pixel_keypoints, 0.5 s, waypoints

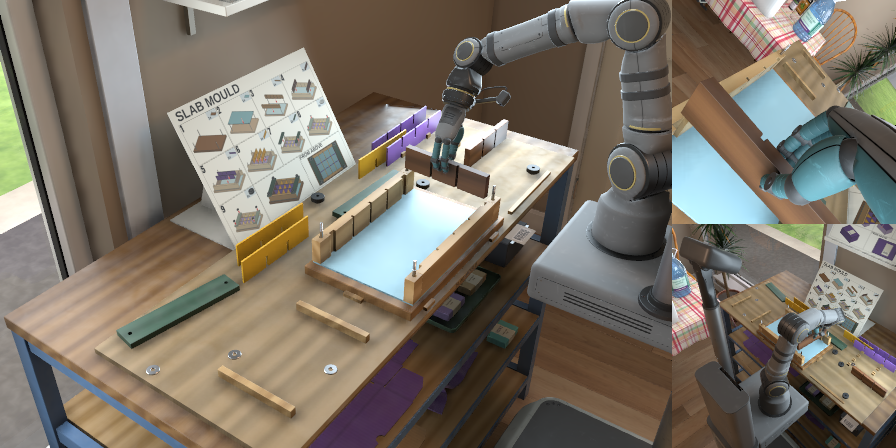R 221 -119 1486, 1 83 56, -58 46 -67, 10, tips 13 28 105, 17 51 106, 3 50 106. Base. Camera 879, -1 -83 -56

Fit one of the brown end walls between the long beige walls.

R614334503609412500605419505t500508498i500496499m500496499 B500500500
